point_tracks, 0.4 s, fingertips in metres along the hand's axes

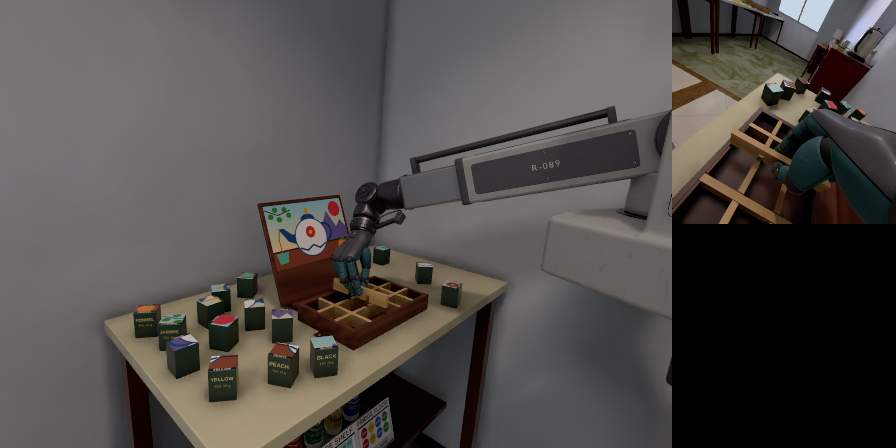R 52 149 844, 13 99 5, -69 13 -72, 5, tips 15 36 121, 24 56 121, 6 56 122, -8 28 65, -17 31 57. Base. Camera 390, 4 -97 -22
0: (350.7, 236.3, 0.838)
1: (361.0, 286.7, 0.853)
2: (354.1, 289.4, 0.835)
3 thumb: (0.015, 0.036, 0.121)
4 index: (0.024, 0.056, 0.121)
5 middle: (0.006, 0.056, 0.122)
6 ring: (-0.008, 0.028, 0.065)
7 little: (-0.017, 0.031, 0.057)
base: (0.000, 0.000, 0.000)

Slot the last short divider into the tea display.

0: (350.7, 237.1, 0.838)
1: (360.3, 287.6, 0.851)
2: (354.8, 289.9, 0.837)
3 thumb: (0.016, 0.047, 0.117)
4 index: (0.022, 0.050, 0.119)
5 middle: (0.006, 0.051, 0.120)
6 ring: (-0.008, 0.028, 0.064)
7 little: (-0.016, 0.031, 0.058)
